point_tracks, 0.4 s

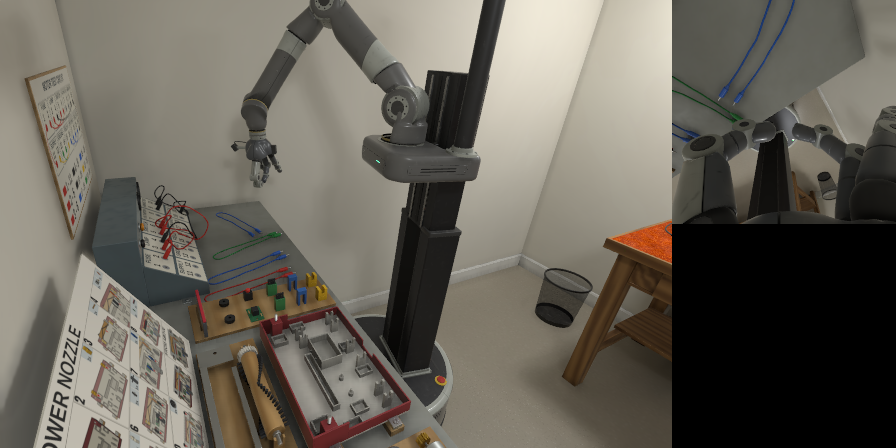R -281 -155 1350, -1 88 48, 16 -48 86, 19, tips 0 -22 158, 30 123 158, 0 20 160, -30 124 157. Base. Camera 609, 6 -90 -43
0: (258.5, 151.8, 1.292)
1: (259.7, 184.4, 1.333)
2: (263.2, 180.5, 1.367)
3: (0.000, -0.022, 0.158)
4: (0.030, 0.123, 0.158)
5: (0.000, 0.020, 0.160)
6: (-0.030, 0.124, 0.157)
base: (0.000, 0.000, 0.000)

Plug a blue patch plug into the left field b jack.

0: (253.3, 155.4, 1.292)
1: (257.7, 188.4, 1.323)
2: (263.5, 184.9, 1.355)
3: (0.000, -0.023, 0.158)
4: (0.030, 0.126, 0.155)
5: (0.000, 0.021, 0.160)
6: (-0.030, 0.125, 0.157)
